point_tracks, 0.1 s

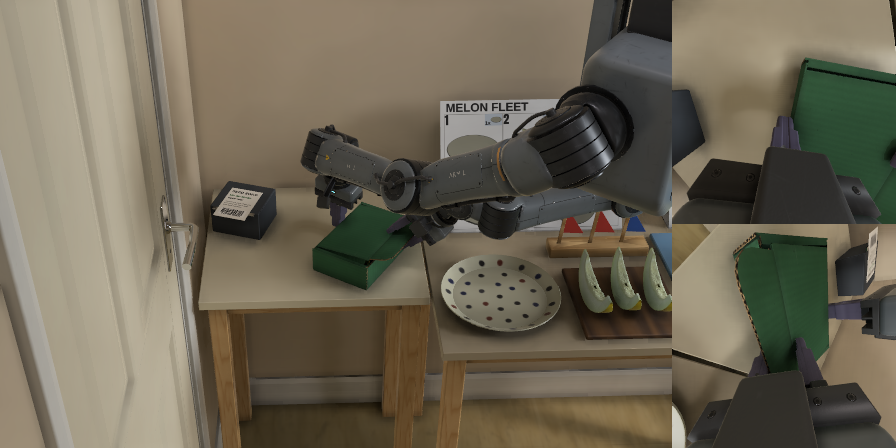R 139 25 2043, -58 36 73, -61 -79 -9, 34. L 6 -10 2109, 0 70 71, 85 38 -37, 0. Base. Camera 1289, 0 -81 -59
0: (435.3, 214.1, 1.955)
1: (406.3, 244.3, 2.045)
2: (391.4, 224.6, 2.040)
10: (337.7, 179.3, 2.023)
11: (341.4, 220.1, 2.105)
12: (333.8, 216.8, 2.113)
base: (0.000, 0.000, 0.000)

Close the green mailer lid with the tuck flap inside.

0: (434.8, 213.8, 1.956)
1: (406.0, 244.2, 2.045)
2: (391.1, 224.8, 2.041)
10: (337.8, 179.4, 2.023)
11: (341.5, 220.2, 2.105)
12: (334.0, 216.8, 2.113)
